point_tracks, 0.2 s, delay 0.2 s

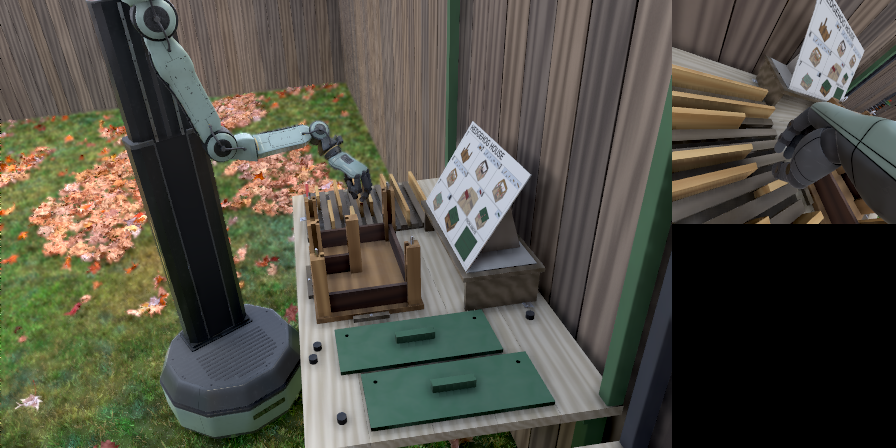R 83 -102 1807, 17 88 44, 78 15 -60, 15, tips 19 39 149, 30 73 150, 8 74 150, -13 49 80. Base. Camera 897, -9 -87 -49
0: (353.2, 162.6, 1.754)
1: (354.3, 193.7, 1.817)
2: (362.4, 194.8, 1.796)
3: (0.019, 0.039, 0.149)
4: (0.030, 0.073, 0.150)
5: (0.008, 0.074, 0.150)
6: (-0.013, 0.049, 0.080)
base: (0.000, 0.000, 0.000)

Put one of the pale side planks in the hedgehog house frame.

0: (355.9, 157.0, 1.802)
1: (356.4, 187.5, 1.864)
2: (365.6, 187.4, 1.851)
3: (0.019, 0.038, 0.149)
4: (0.030, 0.073, 0.149)
